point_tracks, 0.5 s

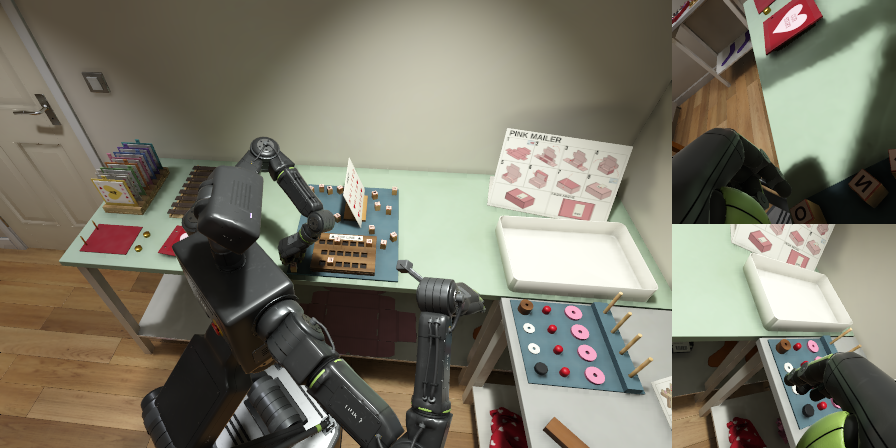R 262 211 924, 2 70 72, 78 -46 42, 96, tips 15 -12 123, 21 106 124, 4 106 125, -13 107 122, -28 104 102. L -144 121 1342, 2 70 72, 100 -2 -2, 14, tips 15 -26 124, 15 -68 125, 6 -43 74, -10 -40 66, -21 -39 59. Base. Camera 1107, -2 -70 -72
0: (459.2, 283.9, 0.838)
1: (431.5, 328.8, 0.900)
2: (464.8, 300.8, 0.949)
3: (0.015, -0.012, 0.123)
4: (0.021, 0.106, 0.124)
5: (0.004, 0.106, 0.125)
6: (-0.013, 0.107, 0.122)
7: (-0.028, 0.104, 0.102)
10: (288.2, 234.7, 1.256)
11: (297.2, 258.9, 1.342)
12: (286.9, 259.1, 1.342)
13: (0.015, -0.026, 0.124)
14: (0.015, -0.068, 0.125)
15: (0.006, -0.043, 0.074)
16: (-0.010, -0.040, 0.066)
17: (-0.021, -0.039, 0.059)
base: (0.000, 0.000, 0.000)

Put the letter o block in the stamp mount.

0: (459.1, 283.8, 0.838)
1: (431.5, 328.7, 0.900)
2: (464.8, 300.8, 0.949)
10: (288.9, 239.1, 1.272)
11: (297.7, 262.8, 1.357)
12: (287.5, 262.9, 1.358)
